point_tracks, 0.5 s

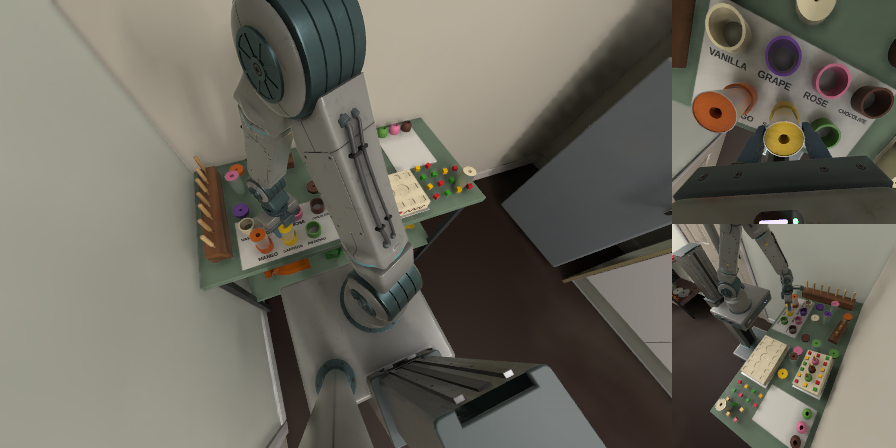R -162 13 727, 0 49 87, 66 -66 37, 50. Base. Camera 733, 0 -48 -88
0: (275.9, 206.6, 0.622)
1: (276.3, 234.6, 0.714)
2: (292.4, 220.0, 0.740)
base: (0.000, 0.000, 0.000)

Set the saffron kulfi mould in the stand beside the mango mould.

0: (276.0, 206.7, 0.622)
1: (274.7, 236.1, 0.711)
2: (294.0, 218.6, 0.742)
